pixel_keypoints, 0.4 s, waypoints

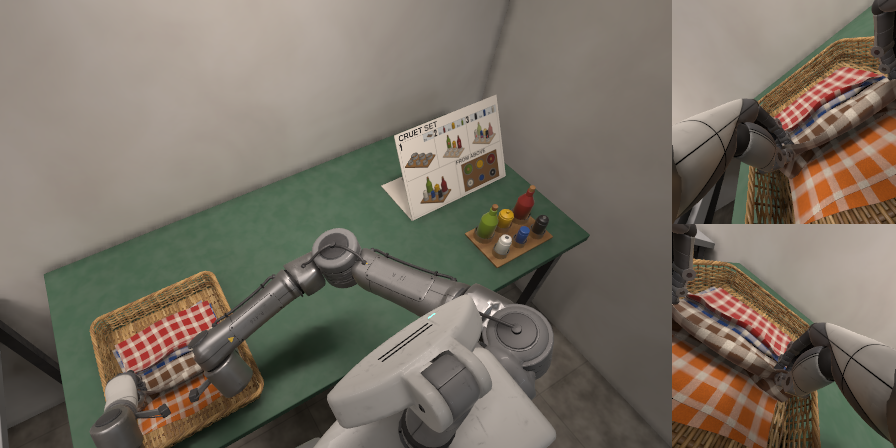R -304 340 1141, -7 50 86, -49 -77 41, 0, tips 18 46 133, 25 62 136, 7 61 135, -11 56 131. L -479 419 1080, -7 50 86, 49 77 -41, 0, tips 18 -46 133, 26 -60 136, 7 -59 135, -11 -54 132. Base. Camera 1165, -1 -63 -78

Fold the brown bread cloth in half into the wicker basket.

R375677501385701501382691501t501511496i498490496m500496498r500500500 L289742500307761500305749500t501487495i498510496m500504498r500500500 B500500500
